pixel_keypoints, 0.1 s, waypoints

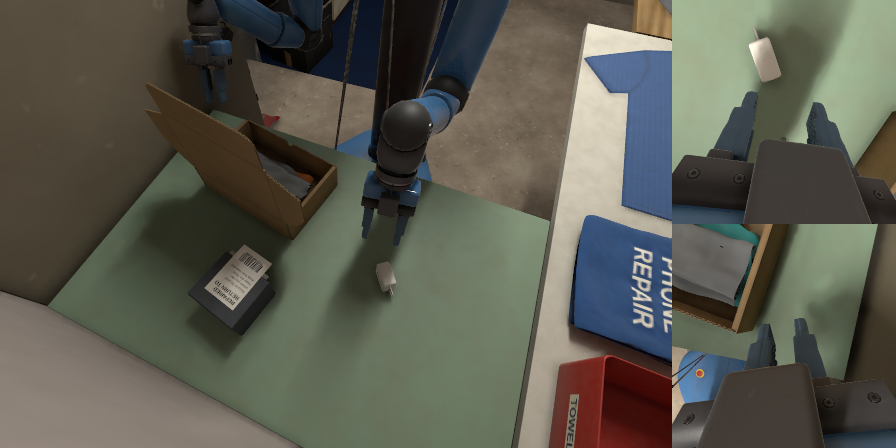R -294 -310 818, -2 85 53, -100 -6 6, 22. L 90 18 658, -8 76 65, -97 -22 13, 52. Base. Camera 702, -2 -47 -88

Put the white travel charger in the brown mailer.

R371227500388310500372309500 L553458497528527499564529510 B500500500
